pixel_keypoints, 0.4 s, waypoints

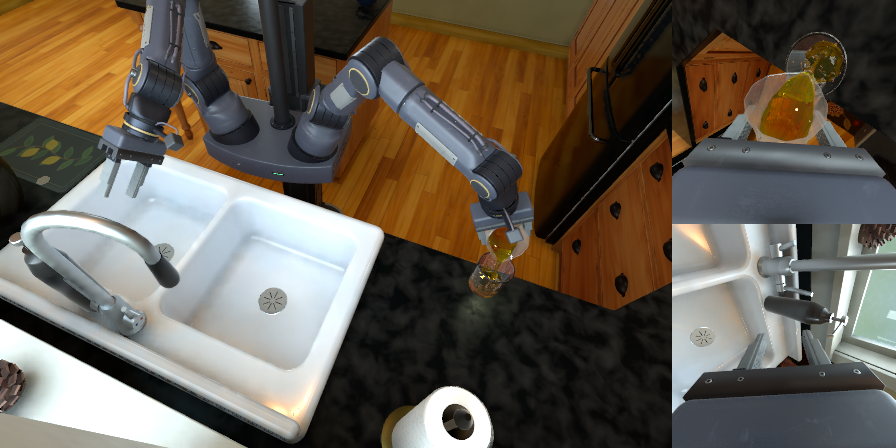R -434 -67 700, -45 88 18, -28 5 -96, 53. L 383 25 795, 44 51 74, -90 22 38, 79. Camera 779, 2 -59 -81

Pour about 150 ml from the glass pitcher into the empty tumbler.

R304366500300450504265447496 L663474491647519494689508496
